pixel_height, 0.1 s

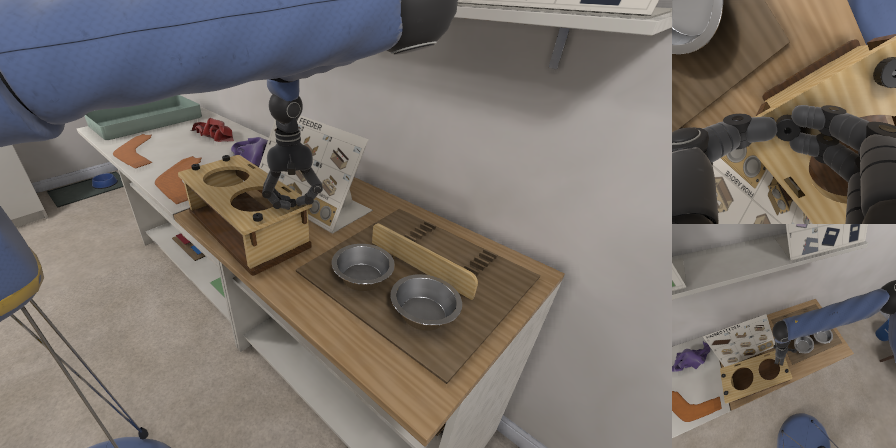R -113 528 878, 1 100 1, -100 1 -9, 12, tips 0 -18 158, 15 17 160, -15 17 161. Base. Camera 685, 0 56 83, 100 0 0

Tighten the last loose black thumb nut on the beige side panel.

R293204157500549500488t500504498i500497499m500494497 B500500500
